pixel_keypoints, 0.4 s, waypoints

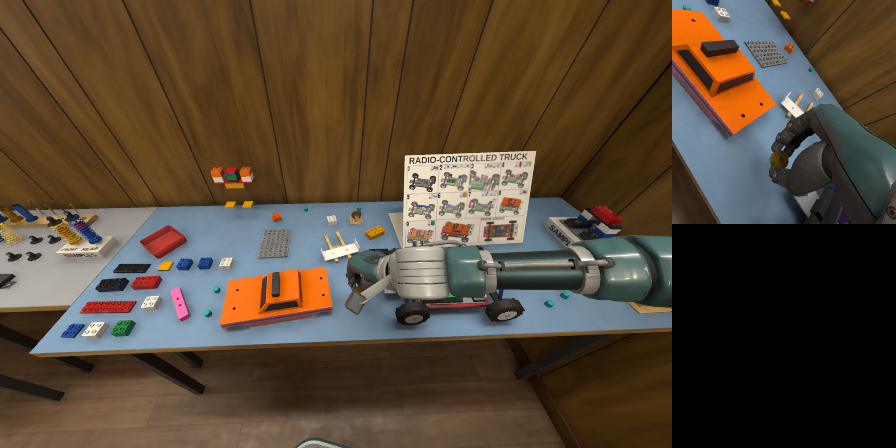R 57 151 524, -1 71 70, -50 -61 61, 15, tips 15 28 124, 25 57 125, 5 60 125, -10 43 56, -22 42 51. Base. Camera 1392, 0 -74 -67

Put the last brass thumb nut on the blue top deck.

R564514452556573469548566444t502518494i498491496m501492497r500500500l500500500 B500500500
